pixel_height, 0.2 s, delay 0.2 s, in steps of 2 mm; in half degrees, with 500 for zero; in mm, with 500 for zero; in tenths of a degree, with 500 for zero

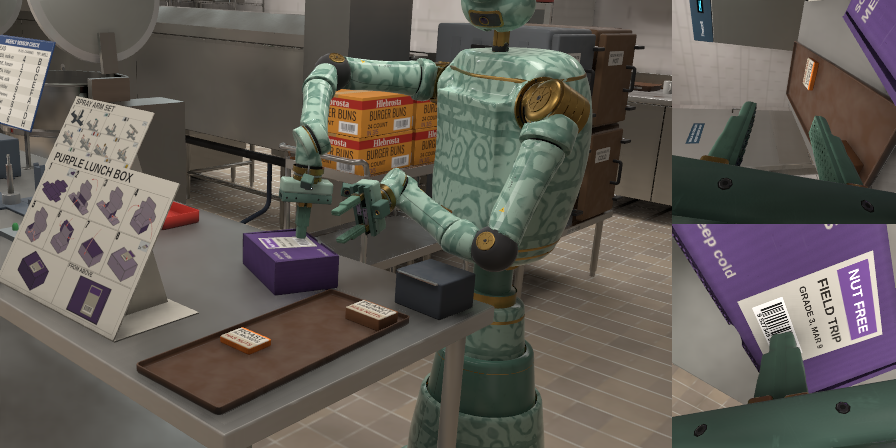R -58 508 1672, -8 100 -5, -97 -9 -24, 0. L 28 445 1527, -60 20 -78, 20 97 10, 51. Base. Camera 1498, 1 28 96, 100 -4 0

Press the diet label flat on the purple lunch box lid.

R300235491500500500501 L340224526 B500500500
